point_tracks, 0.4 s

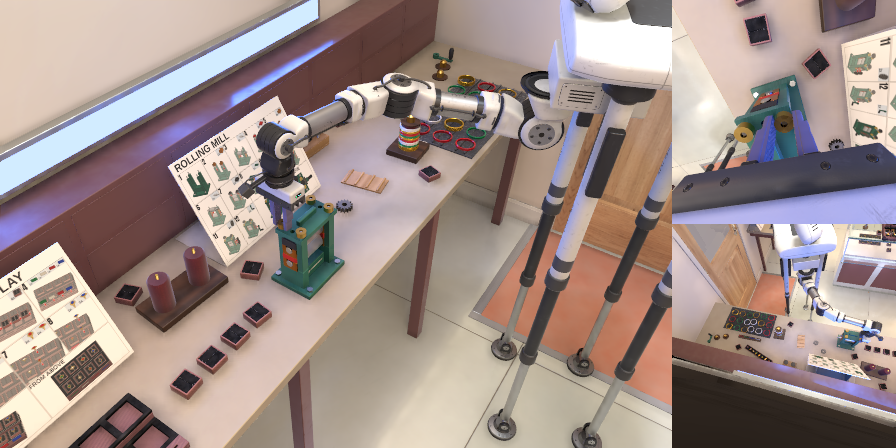R -125 -5 1383, 0 76 66, -77 -41 48, 24. Base. Camera 1110, 0 -75 -66
0: (278.2, 179.6, 1.305)
1: (288.3, 224.7, 1.373)
2: (274.7, 217.0, 1.394)
base: (0.000, 0.000, 0.000)

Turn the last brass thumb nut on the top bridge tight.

0: (278.4, 179.4, 1.305)
1: (281.2, 225.3, 1.371)
2: (282.6, 215.9, 1.397)
